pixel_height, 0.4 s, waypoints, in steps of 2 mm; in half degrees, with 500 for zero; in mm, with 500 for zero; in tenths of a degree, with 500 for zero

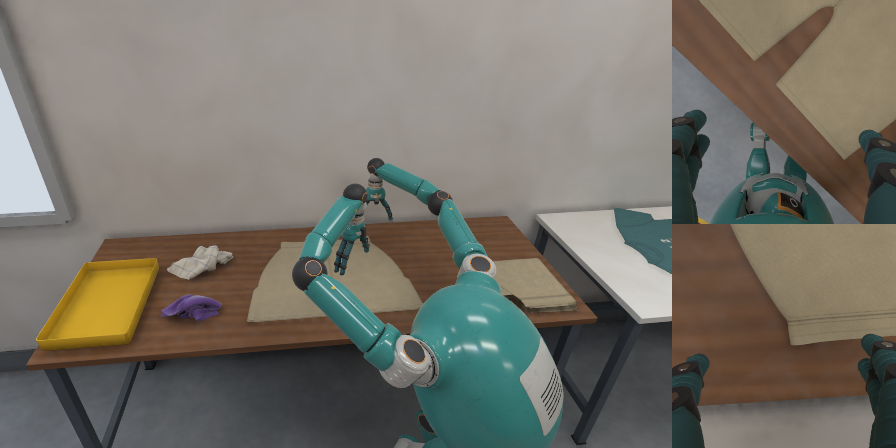R 161 944 1609, 0 100 0, -100 0 -8, 126, tips 0 -75 146, 12 73 147, -12 73 147. L 57 839 1161, 0 100 0, 62 0 78, 126, tips 0 75 146, 12 -74 147, -12 -74 147. Base. Camera 1877, 0 52 85, 100 0 0

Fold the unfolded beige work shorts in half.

R371217465500500500471t500516500i500480500m500480500 L368259512500518500470t500484500i500521500m500521500 B500500500
